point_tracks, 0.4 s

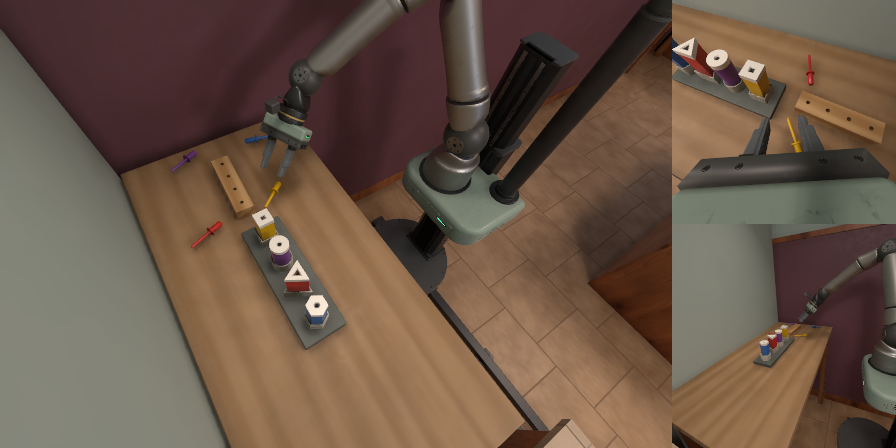R -157 -141 821, -39 86 34, -86 -47 20, 40. Base. Camera 788, 6 -51 -86
0: (288.9, 120.5, 0.781)
1: (282.1, 172.0, 0.815)
2: (262.5, 161.5, 0.827)
base: (0.000, 0.000, 0.000)

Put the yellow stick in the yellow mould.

0: (285.2, 121.0, 0.859)
1: (286.7, 168.3, 0.899)
2: (266.6, 162.1, 0.906)
